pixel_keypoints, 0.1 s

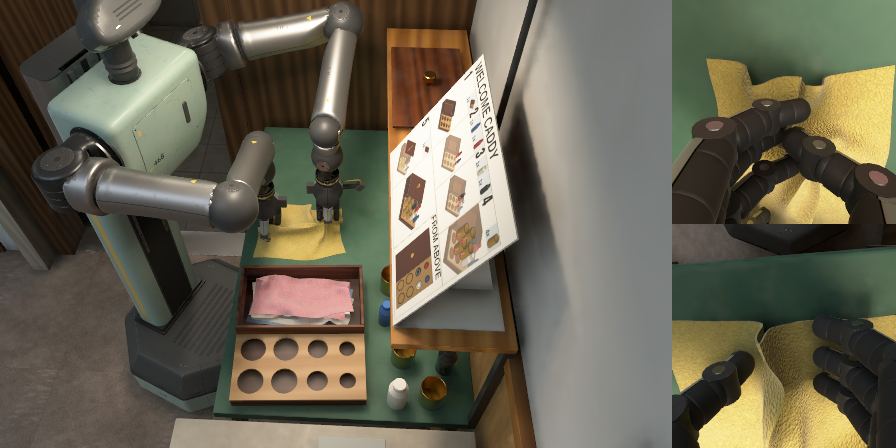R -185 11 1582, 0 61 79, 5 -79 61, 40, tips 0 -30 145, 23 28 147, 0 28 147, -23 28 147. L -22 -23 1562, 0 60 80, 1 80 -60, 0, tips 0 8 142, 23 7 142, 0 -7 149, -23 6 143. Base. Camera 2065, 0 -62 -78

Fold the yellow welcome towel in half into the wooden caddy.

R428464501431517503433494499t500501501i500500500m500501500r500500500 Lt500488494i500500500m500518492r500503498 B500500500
